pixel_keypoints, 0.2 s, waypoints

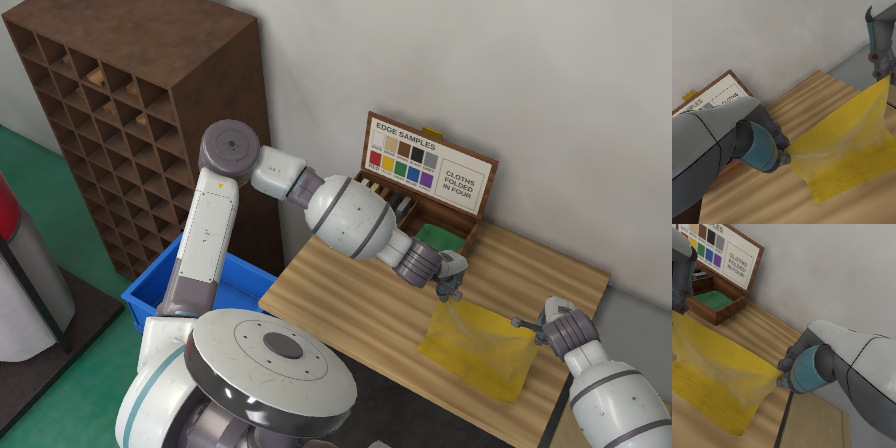R 465 256 1491, -7 60 79, 46 -69 56, 0, tips 21 53 153, 32 65 156, 6 61 154. L 264 168 1572, 4 67 74, -61 60 -52, 0, tips 20 -51 153, 30 -64 155, 6 -59 154. Base. Camera 1524, -1 -64 -77

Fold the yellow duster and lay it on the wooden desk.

R721625516702671514706658516t504533485i496476489m501492495 L616555515609605514614597514t505469486i499524489m501509495 B500500500
